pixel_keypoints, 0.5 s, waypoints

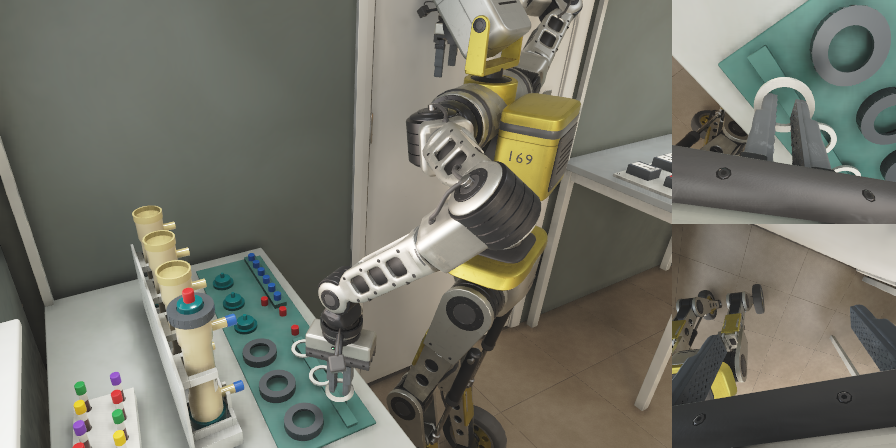R 298 -429 1367, 1 84 54, 47 -48 74, 110. L 7 286 889, -1 88 48, -95 -16 26, 14. Base. Camera 1503, 1 -88 -48

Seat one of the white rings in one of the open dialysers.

R612195500 L468573477458653481476665472 B500500500
